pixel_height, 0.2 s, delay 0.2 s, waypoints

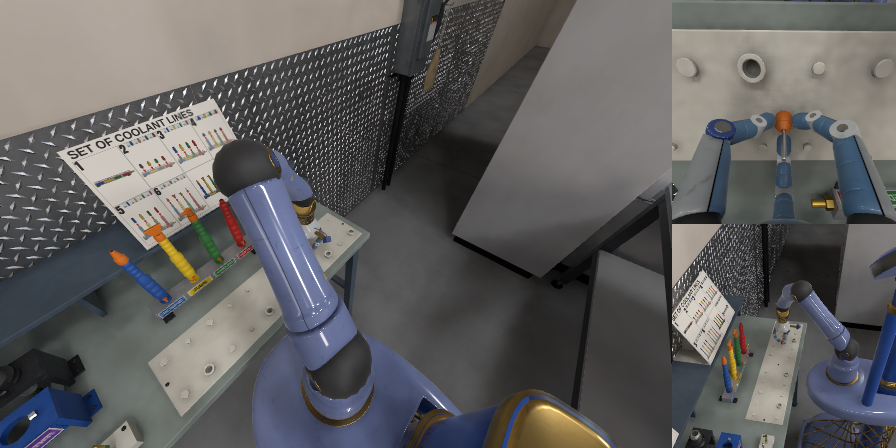R -97 706 530, -1 100 -1, -93 -1 -36, 22, tips 0 -20 145, 16 9 145, -16 9 145. Base. Camera 730, 0 74 67, 100 0 0

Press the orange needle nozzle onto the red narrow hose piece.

R308248017501500500498t500502501i499499502m502499502 B500500500
